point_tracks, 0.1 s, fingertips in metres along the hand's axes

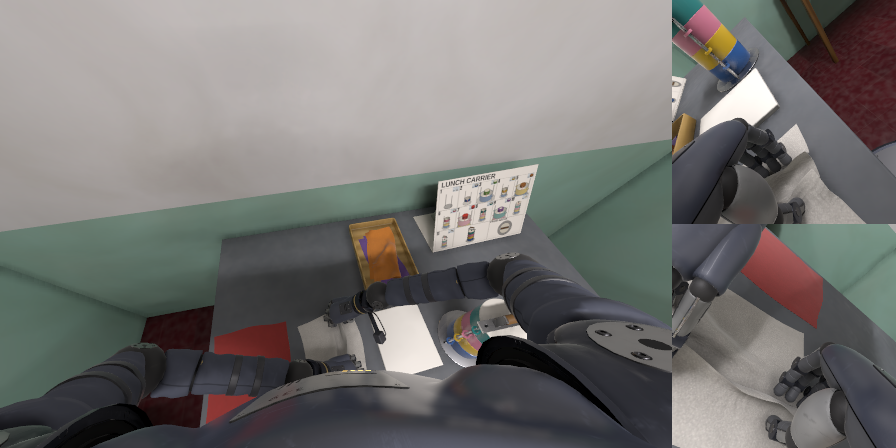R 14 334 763, -3 58 81, -99 9 -10, 22, tips 15 30 124, 21 65 125, 4 67 125, -12 63 122, -27 65 110. L 29 464 670, 6 58 81, -99 14 -3, 36, tips 15 -23 124, 21 -74 126, 4 -74 125, -13 -74 122, -28 -76 109. Base. Head -9 54. Camera 831, 0 -58 -81
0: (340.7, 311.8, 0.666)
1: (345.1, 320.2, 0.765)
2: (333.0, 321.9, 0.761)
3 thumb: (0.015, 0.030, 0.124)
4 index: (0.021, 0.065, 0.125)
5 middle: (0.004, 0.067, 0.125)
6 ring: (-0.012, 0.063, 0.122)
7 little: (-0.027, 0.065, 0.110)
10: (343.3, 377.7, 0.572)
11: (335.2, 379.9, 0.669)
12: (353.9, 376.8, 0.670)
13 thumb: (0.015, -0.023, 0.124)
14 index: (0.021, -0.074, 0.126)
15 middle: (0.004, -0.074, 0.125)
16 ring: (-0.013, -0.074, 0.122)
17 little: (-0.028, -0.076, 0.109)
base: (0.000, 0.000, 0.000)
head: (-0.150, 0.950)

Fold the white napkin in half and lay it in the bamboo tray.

0: (341.1, 311.8, 0.666)
1: (342.1, 320.7, 0.765)
2: (336.0, 321.5, 0.762)
3 thumb: (0.016, 0.045, 0.120)
4 index: (0.021, 0.056, 0.123)
5 middle: (0.004, 0.062, 0.124)
6 ring: (-0.012, 0.061, 0.122)
7 little: (-0.027, 0.063, 0.109)
10: (342.2, 377.7, 0.573)
11: (332.6, 380.1, 0.670)
12: (354.4, 376.5, 0.672)
13 thumb: (0.015, -0.016, 0.125)
14 index: (0.021, -0.075, 0.126)
15 middle: (0.004, -0.075, 0.125)
16 ring: (-0.013, -0.076, 0.122)
17 little: (-0.028, -0.078, 0.109)
head: (-0.150, 0.947)
